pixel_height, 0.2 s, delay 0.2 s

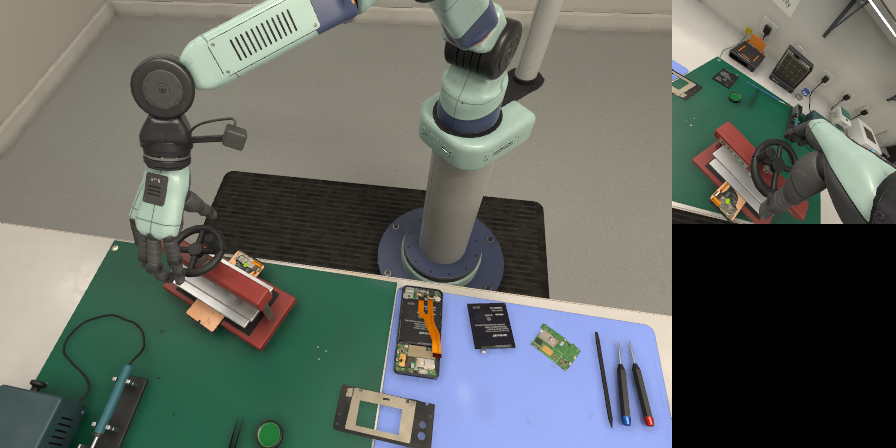R -268 544 332, 0 100 2, -33 2 -94, 96, tips 15 -11 123, 21 104 125, 4 105 126, -13 105 122, -28 102 104. Camera 742, -8 83 55, 100 9 0

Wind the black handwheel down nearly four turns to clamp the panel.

R194246188498396499499t500505501i500497500m500498500r500496500l500500501
